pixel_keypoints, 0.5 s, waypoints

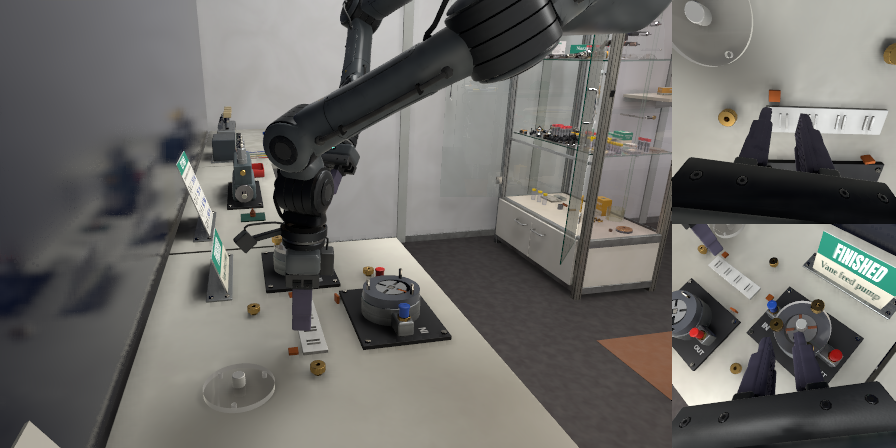R -34 -58 1068, -32 89 -31, -87 -15 47, 23. L -54 145 784, -4 94 33, -4 -33 94, 29. Base. Camera 1299, -1 -95 -33

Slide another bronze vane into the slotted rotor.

R501387500492460500475456500 L442553486444647487446672487 B500500500
